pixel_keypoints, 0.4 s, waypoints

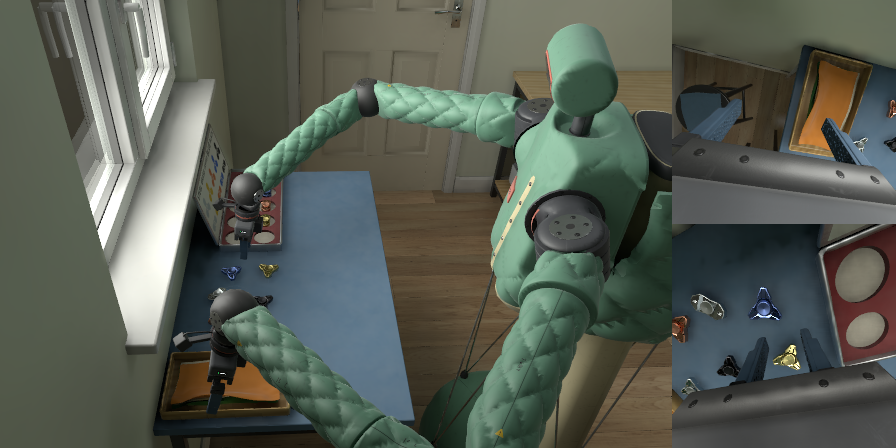R -261 73 1726, -12 80 59, 5 -59 80, 45. L -241 318 1202, -28 76 59, -5 -63 78, 110. Base. Camera 1217, 2 -78 -63

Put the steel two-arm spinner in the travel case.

R393506471395569471388548469 L390678500
